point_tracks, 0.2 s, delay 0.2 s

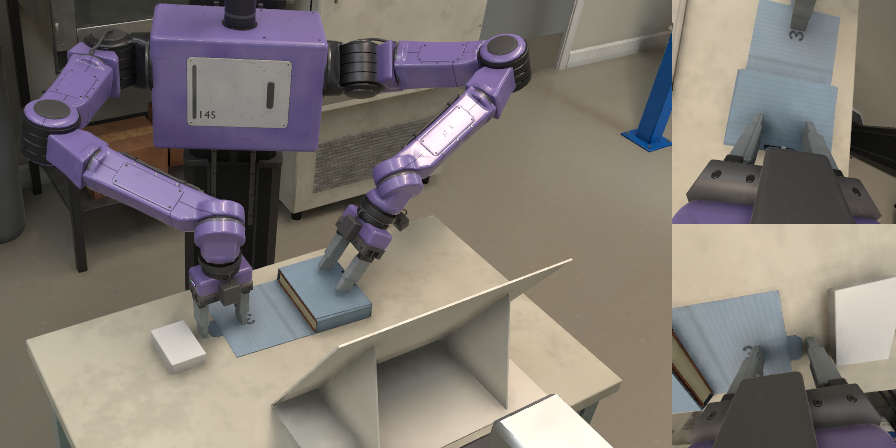R -196 168 1443, -6 80 60, -86 26 -43, 61. L -1 91 1519, -52 81 28, -48 -55 69, 56. Camera 1010, 10 -81 -58
0: (219.7, 267.5, 1.370)
1: (242.5, 313.5, 1.460)
2: (199.2, 328.1, 1.425)
10: (369.8, 220.0, 1.485)
11: (324.8, 261.2, 1.545)
12: (344.8, 286.0, 1.493)

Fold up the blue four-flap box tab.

0: (224.0, 268.1, 1.374)
1: (247.3, 313.9, 1.463)
2: (204.1, 328.0, 1.430)
10: (369.3, 222.6, 1.488)
11: (324.6, 263.7, 1.548)
12: (344.5, 288.5, 1.496)
